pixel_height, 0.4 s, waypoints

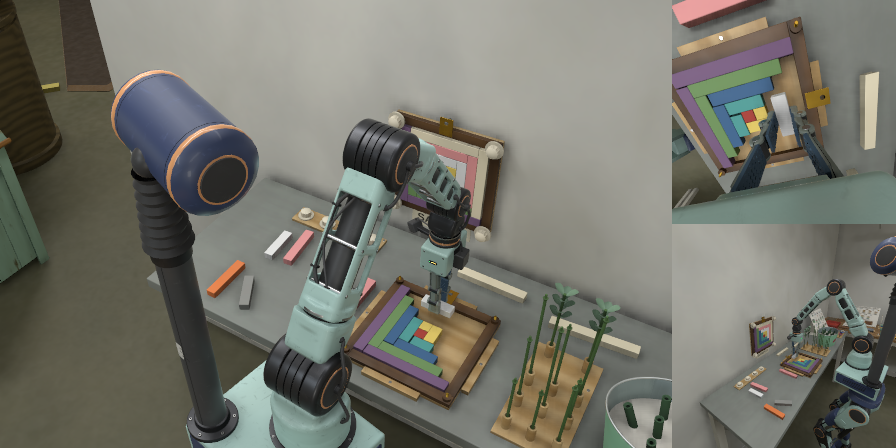R 190 1134 1062, 0 100 0, 55 0 84, 22. Base. Camera 1205, -2 65 76, 100 3 0

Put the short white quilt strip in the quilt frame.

R437300068500500499491 B500500500
